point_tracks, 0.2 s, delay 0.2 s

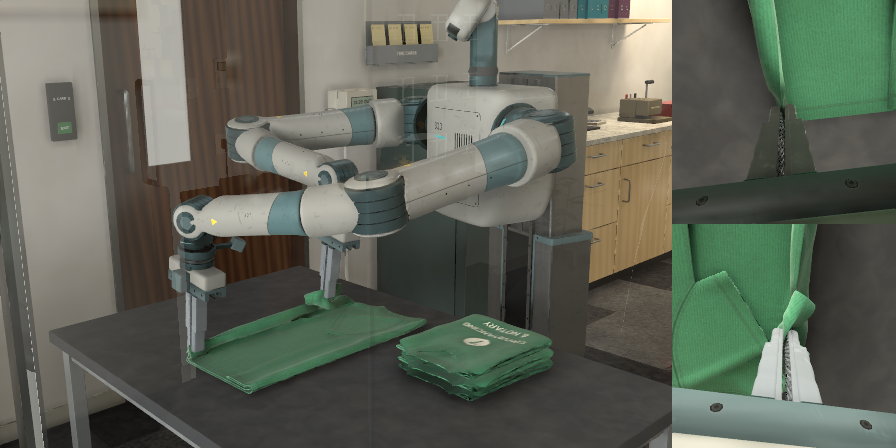R -18 145 1708, -8 94 34, -61 -32 73, 5. L -271 231 1512, -7 94 32, 66 28 -69, 4. Base. Camera 610, -2 -97 -23
0: (331.3, 238.5, 1.666)
1: (330.2, 291.7, 1.699)
2: (323.5, 287.4, 1.716)
10: (195.7, 285.6, 1.473)
11: (198.4, 344.9, 1.504)
12: (191.8, 340.2, 1.520)
base: (0.000, 0.000, 0.000)

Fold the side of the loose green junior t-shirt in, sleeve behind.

0: (342.1, 243.6, 1.643)
1: (338.0, 296.8, 1.678)
2: (332.2, 291.2, 1.699)
10: (201.4, 289.0, 1.459)
11: (201.3, 347.0, 1.497)
12: (195.7, 342.3, 1.510)
